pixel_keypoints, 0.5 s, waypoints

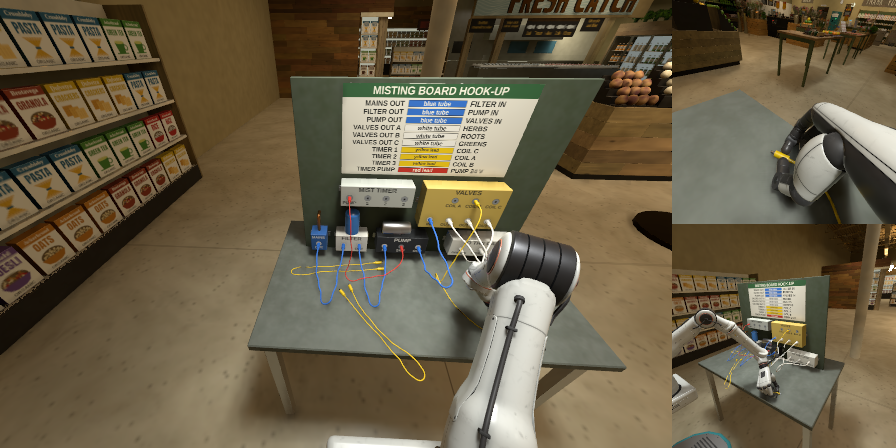R 630 386 835, 43 61 66, 36 55 -75, 0, tips 24 50 154, 26 79 156, 9 64 89, -14 60 80, -31 59 73. Base. Camera 1584, 0 -81 -59

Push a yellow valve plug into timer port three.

R687642471680656475686664475t504524489i505477487m500501500r500501500l500500501 B500500500
